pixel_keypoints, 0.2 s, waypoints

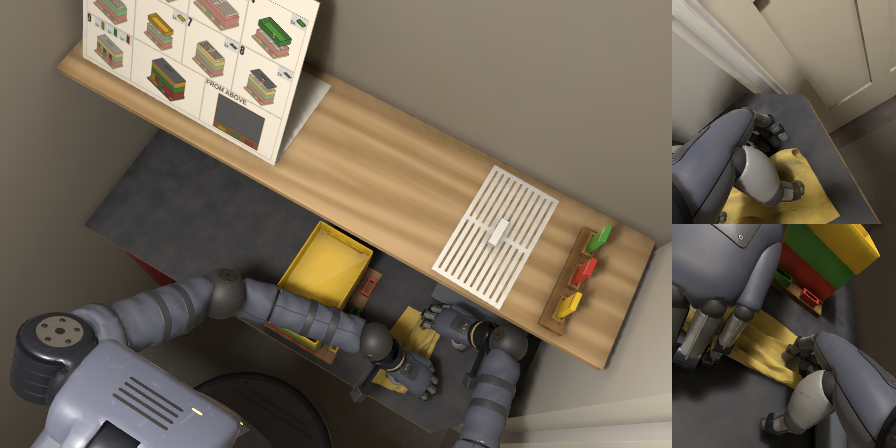R 243 257 1382, -1 36 93, -81 -55 21, 74, tips 14 1 124, 21 93 125, 4 89 125, -13 93 121, -28 94 107. L 157 358 1343, -1 35 94, -88 -44 15, 55, tips 15 -12 125, 21 -81 125, 4 -81 126, -13 -82 122, -28 -84 110. Base. Camera 2115, 3 -35 -94

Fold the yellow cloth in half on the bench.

R612648502621683502583645502t500499500i501501500m500509501r500501500l500501500 L575729502552724502584750502t501501500i500499500m500499500r500500500l500500500 B500500500
